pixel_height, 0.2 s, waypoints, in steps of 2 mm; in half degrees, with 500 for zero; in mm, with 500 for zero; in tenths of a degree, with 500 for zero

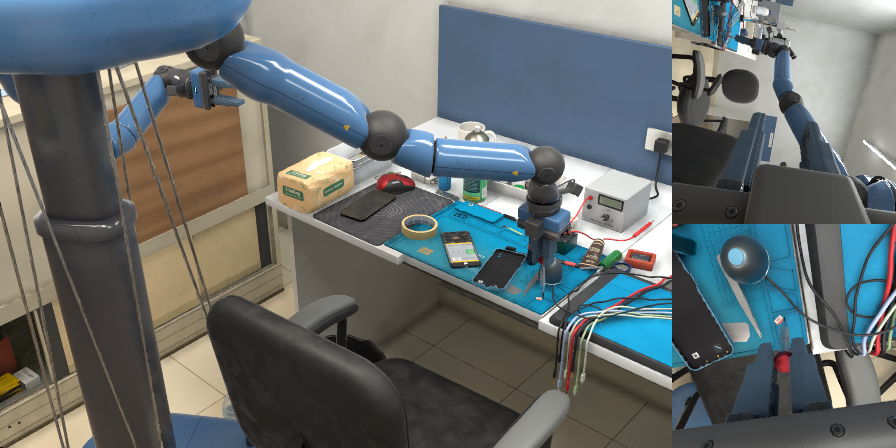R 392 908 1449, 8 99 8, 71 0 -71, 16. L -272 677 1884, 86 1 -52, 0 -100 -1, 35. Base. Camera 1774, -2 49 87, 100 4 0

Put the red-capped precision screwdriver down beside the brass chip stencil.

R541257433500500500490 L236093548 B500500500
